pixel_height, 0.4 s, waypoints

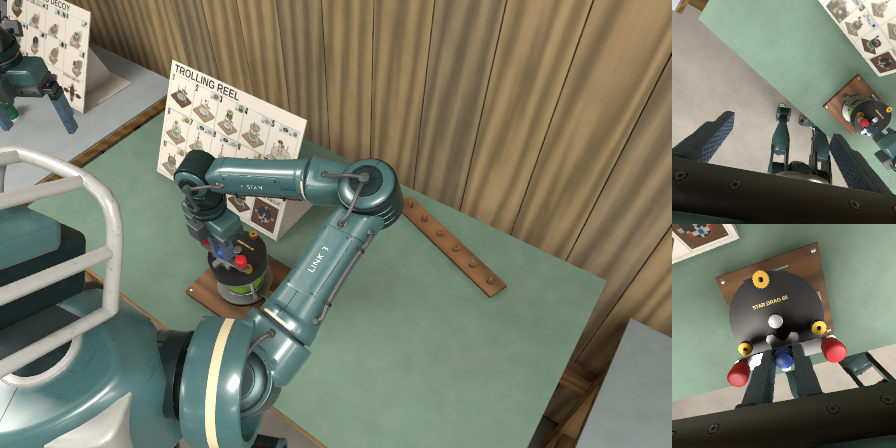R -247 815 623, 0 100 0, 77 0 -64, 21. L -536 575 724, 0 100 -1, 99 0 -11, 110. Base. Camera 990, -2 77 64, 100 3 0

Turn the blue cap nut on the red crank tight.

R222249175500500500511 L037123415 B500500500
